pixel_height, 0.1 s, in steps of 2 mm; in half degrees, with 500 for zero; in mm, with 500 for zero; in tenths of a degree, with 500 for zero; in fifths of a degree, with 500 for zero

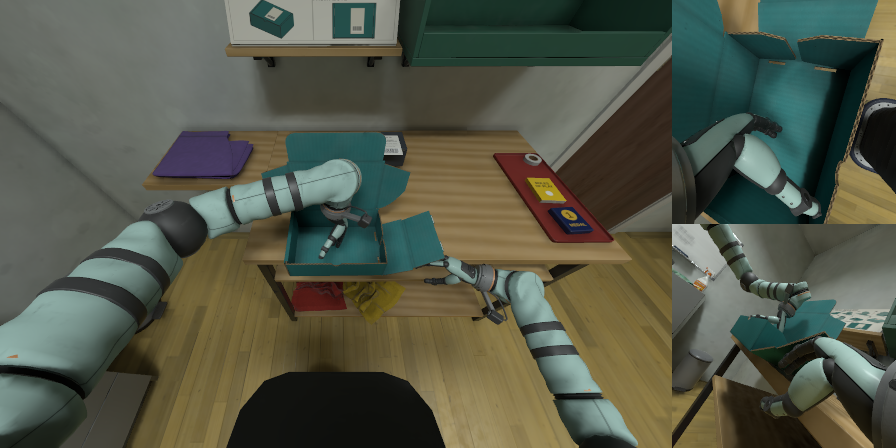R 224 535 247, -74 66 16, -55 -72 43, 45, tips 13 11 104, 18 68 105, 3 68 105. L -17 486 287, -36 75 -56, -30 -66 -69, 81, tips 13 15 101, 18 -94 102, 3 -94 103. Base. Head 0 43. Camera 1313, 0 80 60, 100 0 0

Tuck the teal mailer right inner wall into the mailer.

R417265401500498498501t500500500i500500500m499500500 L327252409495500502500t500500500i500501500m500489497 B500500500
